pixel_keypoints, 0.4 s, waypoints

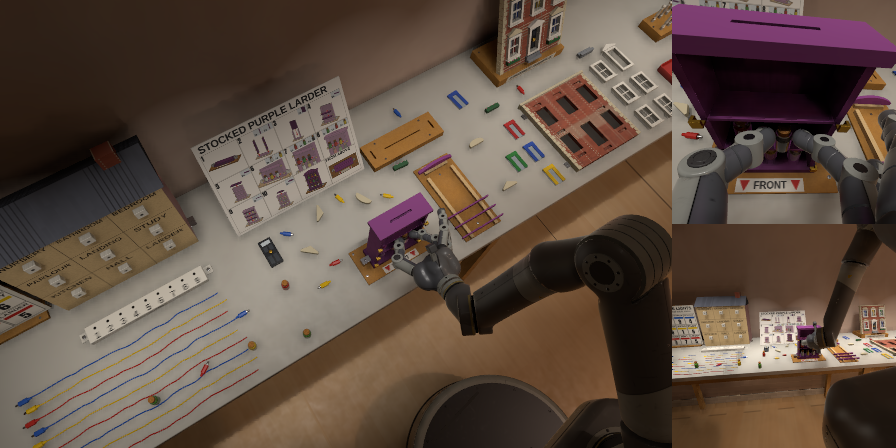R 184 41 1256, -40 -54 74, 88 -45 15, 18, tips 0 -22 176, 30 105 171, 0 20 178, -30 106 170. Base. Camera 1300, 0 -39 -92

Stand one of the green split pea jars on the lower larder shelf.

R601576494567539494583527495t500499500i500518487m500500500r500516489 B500500500
